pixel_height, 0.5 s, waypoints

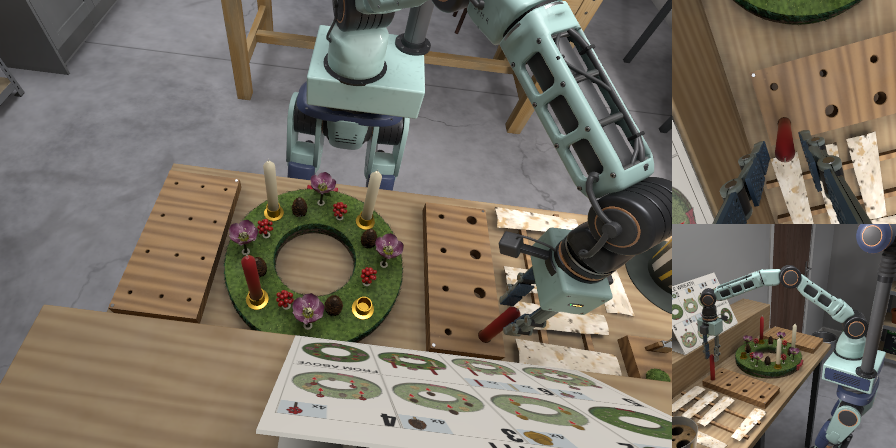R 334 589 232, 0 100 0, 10 0 99, 40. Base. Camera 716, 6 83 55, 100 -7 0

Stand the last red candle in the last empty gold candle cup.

R509315113499500499476
